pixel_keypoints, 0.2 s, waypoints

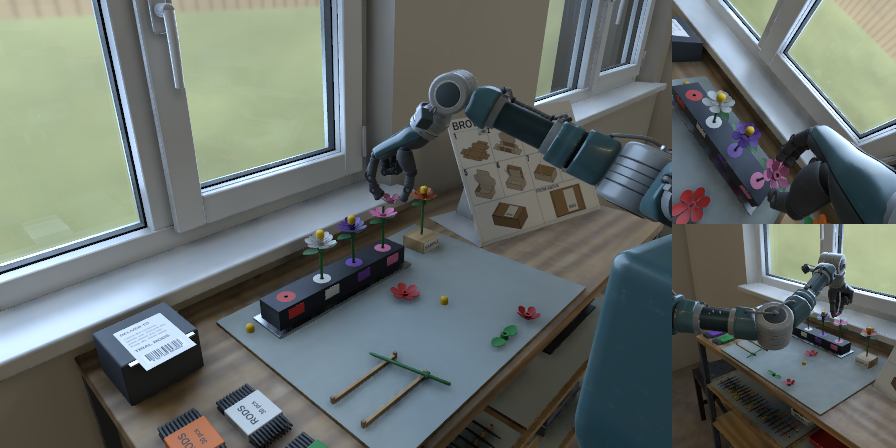R 107 -60 938, 3 91 41, -89 -17 43, 35, tips 15 21 124, 24 71 126, 7 71 126, -10 41 63, -21 39 57. Base. Camera 1329, -3 -91 -42

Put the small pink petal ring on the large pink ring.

R548363519559455520536449518t500502500i500499500m500500500r500500500l500500500
